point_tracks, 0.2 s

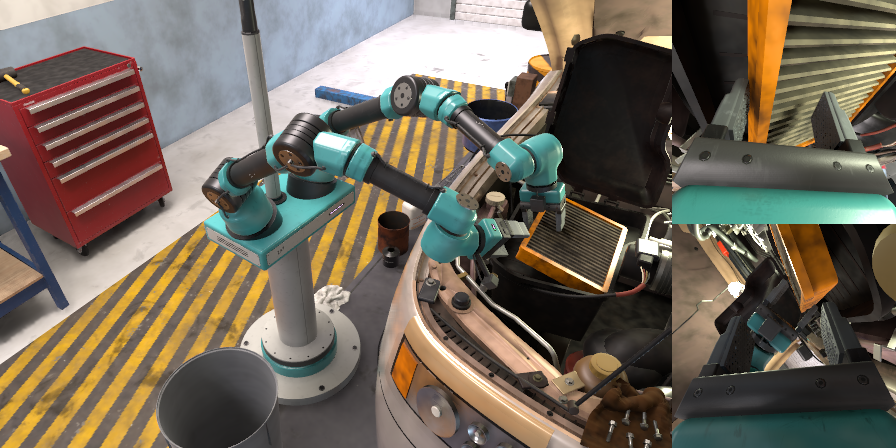R 404 36 1151, 91 2 41, -35 57 74, 70. L 528 -4 1260, 26 85 46, 79 8 -60, 65. Camera 1802, -4 -80 -60
0: (468.2, 238.4, 1.101)
1: (522.0, 227.8, 1.117)
2: (498.2, 249.1, 1.184)
10: (540.1, 179.1, 1.206)
11: (561.2, 222.7, 1.235)
12: (526.2, 220.0, 1.286)

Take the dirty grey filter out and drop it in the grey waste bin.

0: (472.2, 238.8, 1.106)
1: (525.7, 228.3, 1.122)
2: (501.9, 249.5, 1.189)
10: (545.5, 173.8, 1.192)
11: (566.7, 218.0, 1.222)
12: (531.5, 215.4, 1.272)
